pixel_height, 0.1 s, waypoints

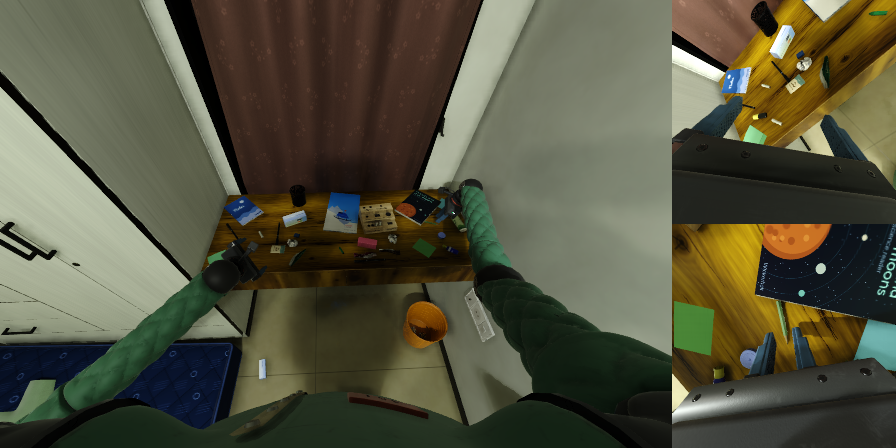R 496 862 783, -30 95 10, 31 0 95, 24. L -286 700 463, 5 65 76, 57 60 -56, 110. Base. Camera 911, 0 76 65, 100 0 0

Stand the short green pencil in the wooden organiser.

R435219032500500501500 L252254212 B500500500
